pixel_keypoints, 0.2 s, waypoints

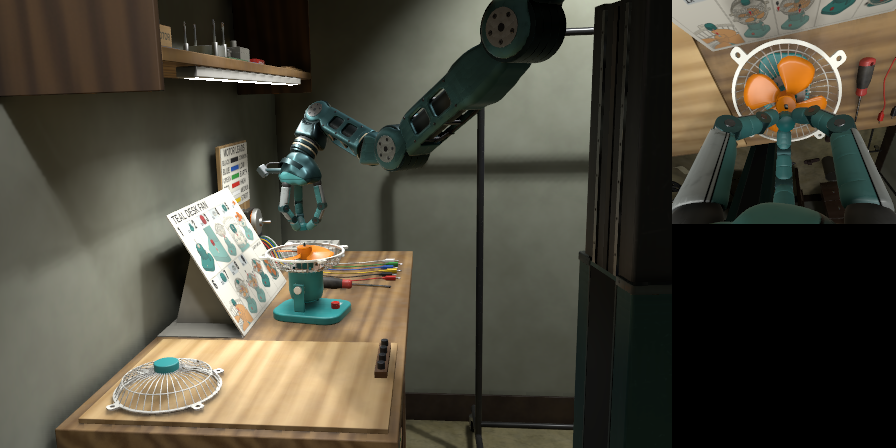R -76 -1 1501, 4 98 18, 75 -15 64, 18, tips 0 -16 152, 17 10 152, -15 9 152. Base. Camera 495, -3 -98 -19

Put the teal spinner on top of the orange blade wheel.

R463420502462500505470497499t500509495i487492493m514492492
